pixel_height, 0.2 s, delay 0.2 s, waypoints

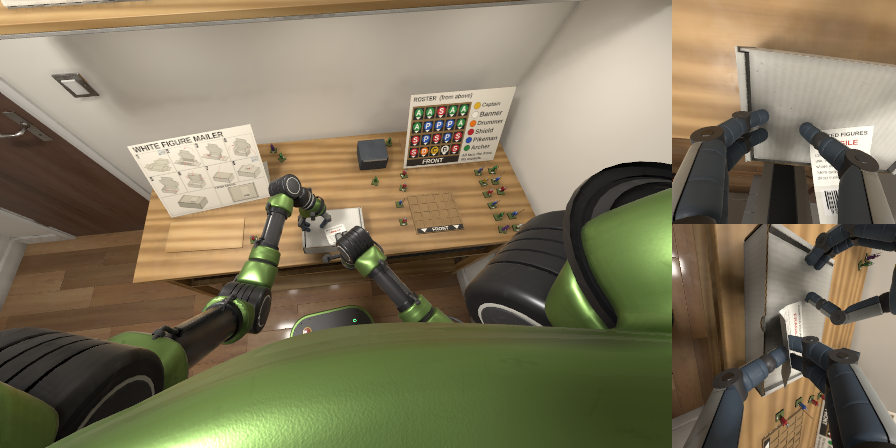R 21 831 303, -19 77 61, -23 -64 73, 0, tips 0 -3 142, 12 8 145, -12 8 146. L -78 862 378, 1 99 -13, 99 1 11, 33, tips 0 26 145, 12 -25 147, -12 -25 146. Base. Head -12 66. Camera 949, 0 91 41, 100 0 0

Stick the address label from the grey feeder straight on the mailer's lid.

R341240122t500522487i500479489m500477488 L314226082499500499502t500500500i500498502m500500500 B500500500 E503500
